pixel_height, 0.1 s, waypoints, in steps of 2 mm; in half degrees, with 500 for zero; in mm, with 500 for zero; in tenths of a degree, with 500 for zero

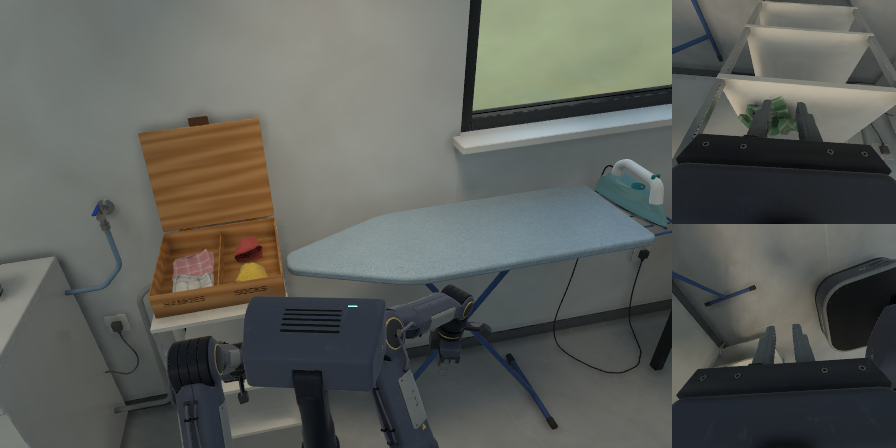R 213 1014 873, -9 100 -2, -5 -2 -100, 22. L -335 1113 954, -2 89 46, -99 5 -13, 32. Base. Camera 1745, -4 53 85, 100 7 0

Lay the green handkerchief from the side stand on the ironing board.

R442366366500500500500 L249375316503510502500 B499500500
